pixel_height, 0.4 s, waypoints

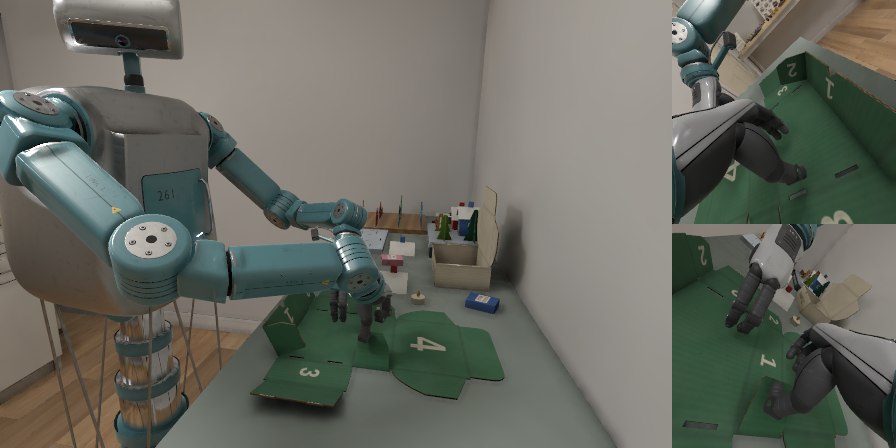R 80 371 668, 7 99 11, 50 -13 85, 28, tips 16 17 107, 16 77 107, 6 44 74. L 10 375 774, -1 100 -2, 7 2 100, 57, tips 15 -11 125, 21 -84 126, 4 -84 125. Base. Camera 412, 0 23 97, 100 -1 0

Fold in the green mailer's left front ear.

R344316075501499500501t499500500i500500500m500500500 L336272097495486500516t499509499i500493500m500493500 B500500500
